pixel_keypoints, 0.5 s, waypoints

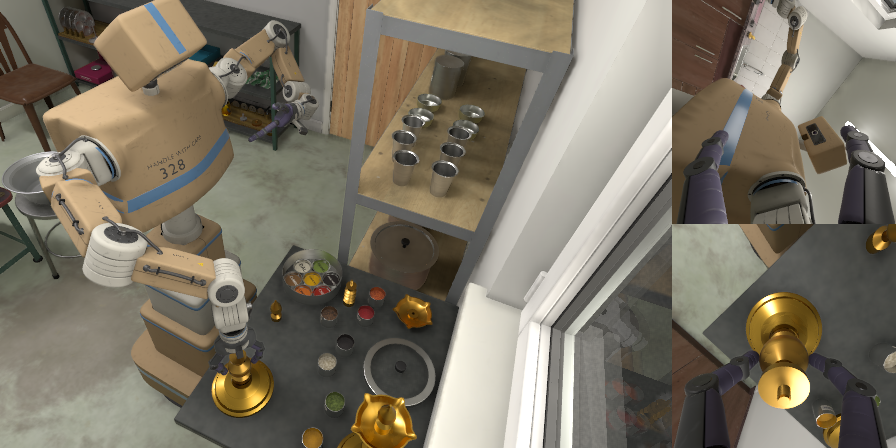R -234 340 1047, -7 70 71, 90 -25 35, 57, tips 0 -37 146, 0 36 146. L -215 -300 1288, -49 41 -77, 58 -50 -64, 126, tips 0 75 146, 0 -74 147. Base. Camera 1119, 7 -71 -70

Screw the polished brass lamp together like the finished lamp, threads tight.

R399670500402732485404684515t500500500i500500500 L451335500440324500416371500 B500500500
